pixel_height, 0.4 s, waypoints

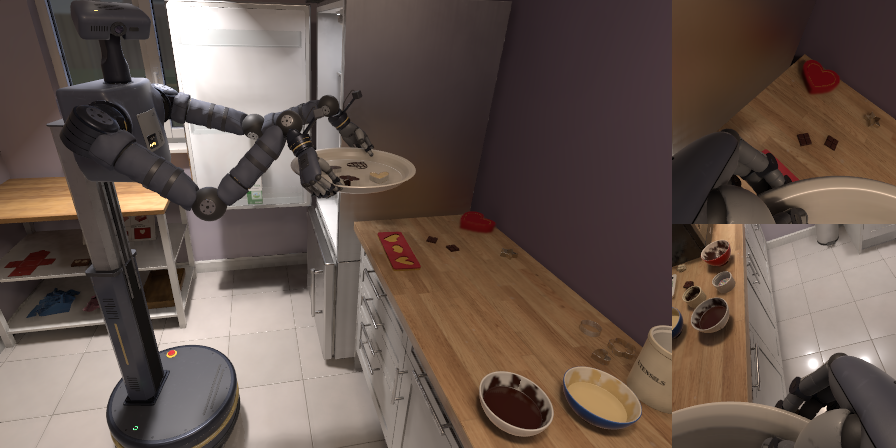R 16 392 988, 74 65 15, -15 38 -91, 0, tips 16 35 125, 21 48 119, 5 46 114, -12 50 118, -25 51 106. L 132 393 1322, 48 66 -58, -46 -38 -80, 0, tips 20 -38 124, 21 -50 121, 5 -49 114, -12 -50 118, -25 -51 105. Base. Camera 764, 1 45 89, 100 -2 0

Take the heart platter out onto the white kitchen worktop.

R337188371499501500500t500540480i498482488m501484486r500499500l500500500 L370154371500499500500t504460475i499516491m500517485r500500500l500500500 B612497466
